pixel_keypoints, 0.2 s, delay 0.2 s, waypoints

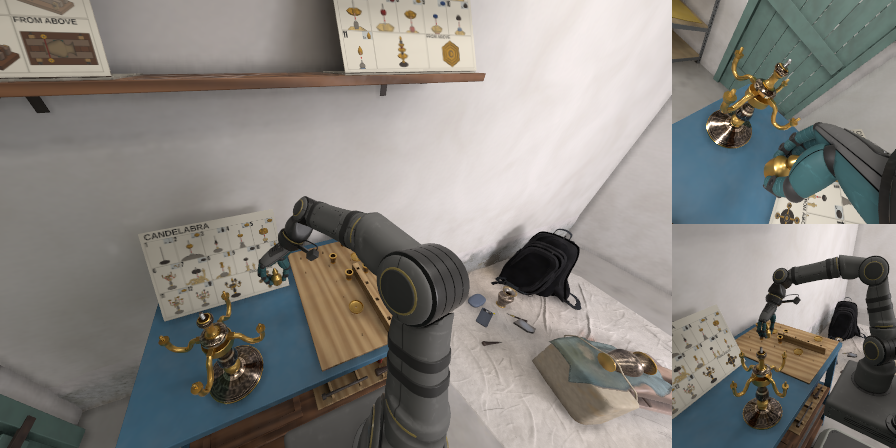R -161 148 607, 0 81 59, -97 15 -20, 20, tips 14 22 104, 20 55 105, 5 55 105. Base. Camera 707, 0 -81 -59

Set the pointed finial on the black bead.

R360543215388601258375609247t500518495i499491497m499492497 B500500500
